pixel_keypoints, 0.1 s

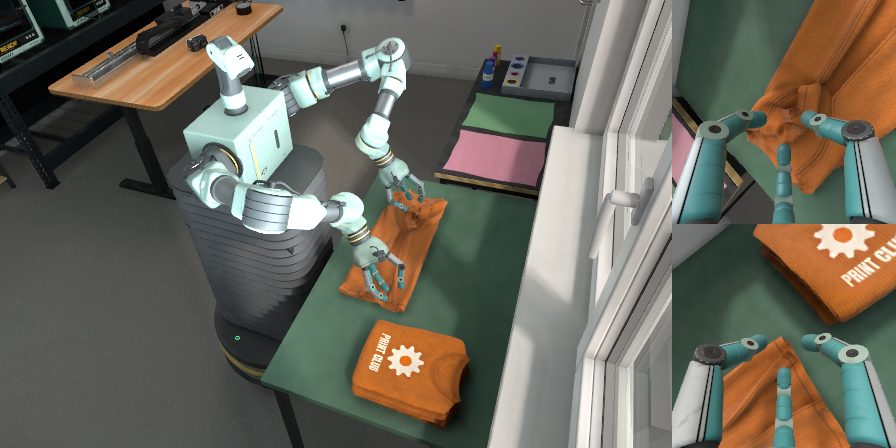R 139 168 1294, 49 85 19, -86 43 29, 44, tips 0 -30 146, 26 15 147, -26 15 147. L 229 -72 1528, 54 73 42, -70 66 -26, 45, tips 0 31 147, 26 -16 146, -27 -16 147. Base. Camera 1094, -9 -73 -68

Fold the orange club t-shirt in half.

R532523484563577492537590491t500500500i500500500m500500500 L556407488565465491580442495t500501500i500500500m499500500 B500500500
